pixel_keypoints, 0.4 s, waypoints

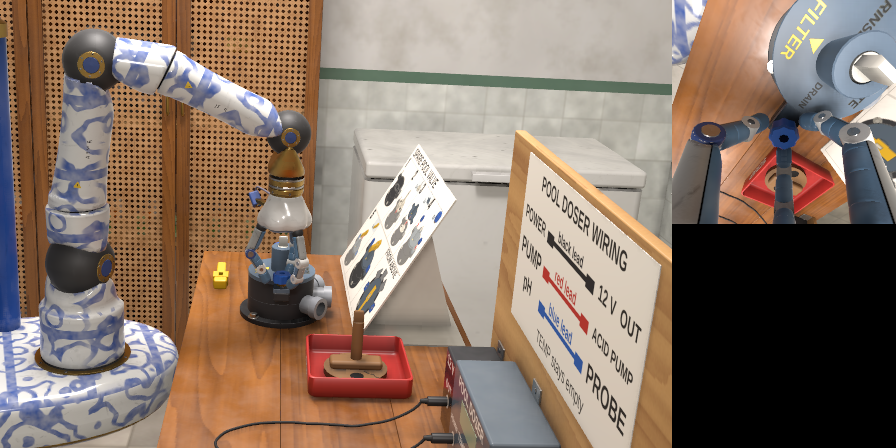R -93 89 1581, -6 95 31, 99 1 16, 37, tips 0 -26 146, 23 13 147, -23 13 147. Camera 1507, 6 -95 -30

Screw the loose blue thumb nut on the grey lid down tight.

R449477500436582490454570510t500500500i499499500m501500500
